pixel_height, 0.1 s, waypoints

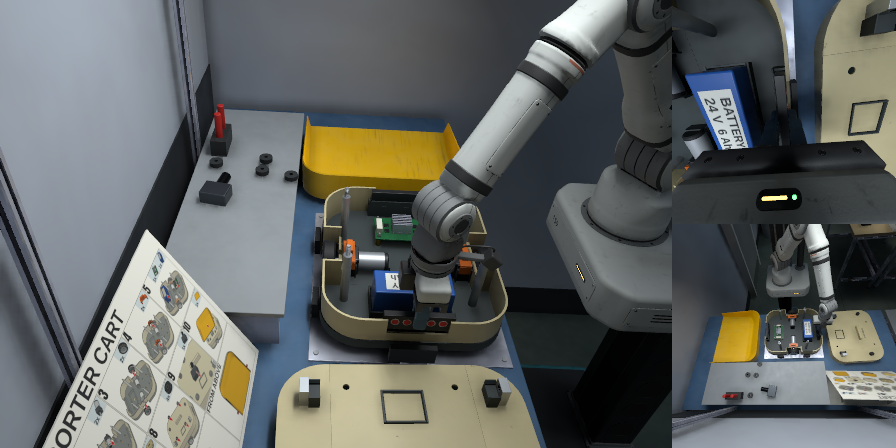R 176 680 603, 0 100 0, 0 0 -100, 12. Base. Camera 769, 4 63 78, 100 -6 0

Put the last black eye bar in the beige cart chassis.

R418317088500498500488 B500500500
